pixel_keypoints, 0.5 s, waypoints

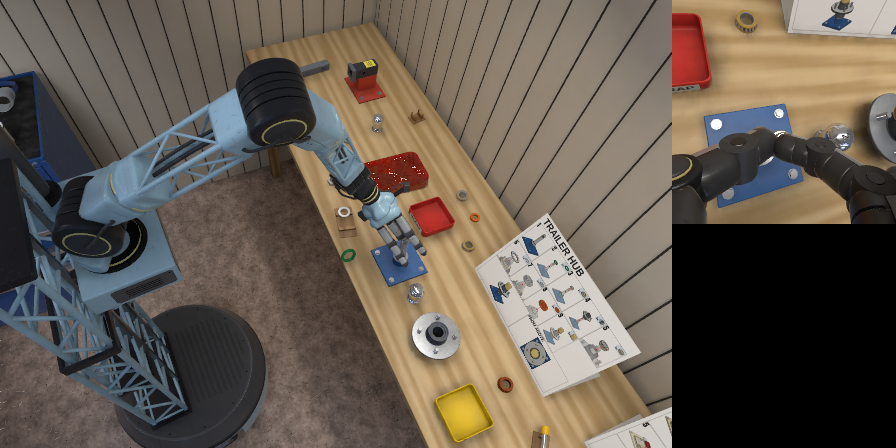R 203 24 1390, 60 55 58, 11 66 -74, 0, tips 0 -18 171, 30 95 176, 0 2 167, -30 102 174. Base. Camera 2212, 3 -53 -85

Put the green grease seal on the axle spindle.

R545477503567506505568516500t500500504i500530480m500511510r500523483 B500500500
